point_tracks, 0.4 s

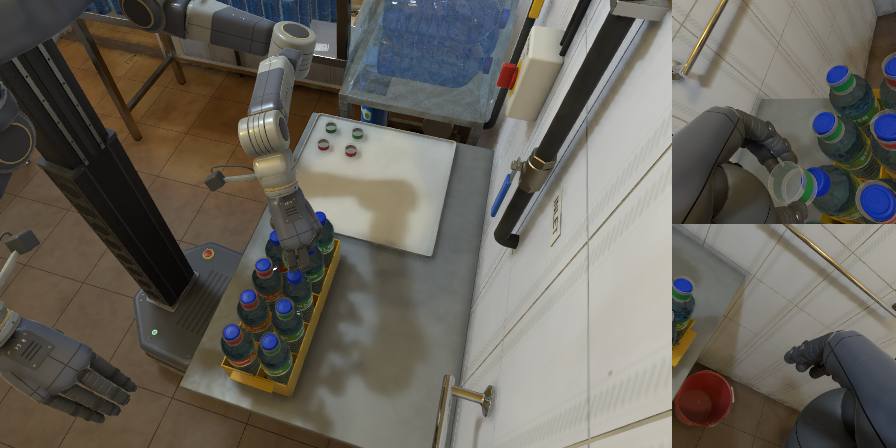R -342 210 631, 1 56 83, 92 33 -23, 96, tips 15 -12 123, 21 106 124, 4 106 125, -13 107 122, -28 104 102. L -83 58 844, 0 56 83, -42 -75 51, 28, tips 15 -26 124, 24 -70 125, 6 -68 125, -10 -43 56, -22 -41 51. Base. Camera 995, -1 -56 -83
0: (45.8, 343.4, 0.532)
1: (60.0, 355.6, 0.644)
2: (125.2, 389.1, 0.618)
3: (0.015, -0.012, 0.123)
4: (0.021, 0.106, 0.124)
5: (0.004, 0.106, 0.125)
6: (-0.013, 0.107, 0.122)
7: (-0.028, 0.104, 0.102)
10: (285.2, 217.8, 0.745)
11: (286.4, 244.1, 0.857)
12: (296.0, 264.3, 0.832)
13: (0.015, -0.026, 0.124)
14: (0.024, -0.070, 0.125)
15: (0.006, -0.068, 0.125)
16: (-0.010, -0.043, 0.056)
17: (-0.022, -0.041, 0.051)
base: (0.000, 0.000, 0.000)

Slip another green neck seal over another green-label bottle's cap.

0: (45.9, 343.0, 0.532)
1: (60.0, 355.4, 0.644)
2: (125.3, 388.8, 0.618)
10: (284.3, 224.6, 0.738)
11: (287.8, 253.5, 0.845)
12: (293.8, 268.0, 0.828)
13: (0.016, -0.034, 0.122)
14: (0.023, -0.064, 0.124)
15: (0.006, -0.066, 0.124)
16: (-0.011, -0.043, 0.056)
17: (-0.021, -0.041, 0.052)
